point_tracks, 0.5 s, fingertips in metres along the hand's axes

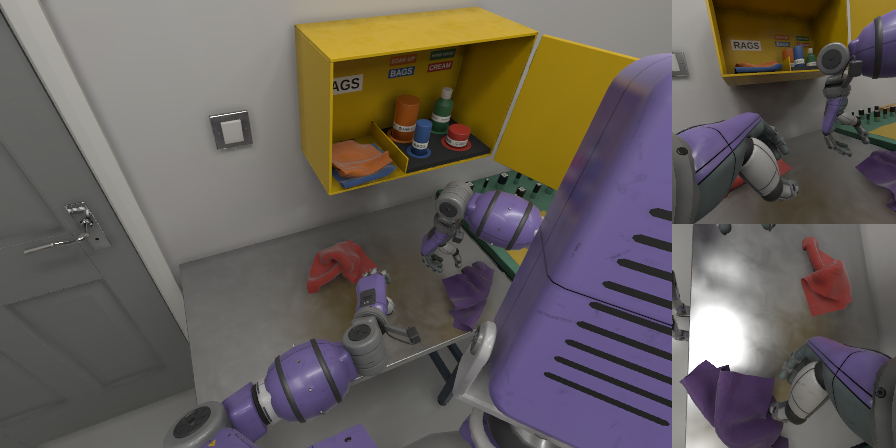R 300 111 953, 59 65 47, -76 25 60, 36, tips 15 23 124, 21 73 125, 4 74 125, -13 73 122. L 121 159 826, 40 22 89, 22 92 -33, 40, tips 15 -19 124, 21 -74 125, 4 -74 125, -13 -75 122. Base. Camera 824, 2 -71 -70
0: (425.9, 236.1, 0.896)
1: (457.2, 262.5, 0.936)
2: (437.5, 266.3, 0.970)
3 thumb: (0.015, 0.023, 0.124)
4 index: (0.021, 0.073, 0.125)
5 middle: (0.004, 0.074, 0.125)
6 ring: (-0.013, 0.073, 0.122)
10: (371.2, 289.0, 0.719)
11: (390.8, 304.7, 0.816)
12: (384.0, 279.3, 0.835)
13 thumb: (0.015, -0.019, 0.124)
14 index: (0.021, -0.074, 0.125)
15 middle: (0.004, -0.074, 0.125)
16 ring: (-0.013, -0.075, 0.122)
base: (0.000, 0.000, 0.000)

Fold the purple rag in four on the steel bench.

0: (420.2, 239.3, 0.915)
1: (451.0, 269.3, 0.943)
2: (434.3, 267.8, 0.987)
3 thumb: (0.015, 0.022, 0.125)
4 index: (0.021, 0.071, 0.125)
5 middle: (0.004, 0.072, 0.126)
6 ring: (-0.013, 0.072, 0.122)
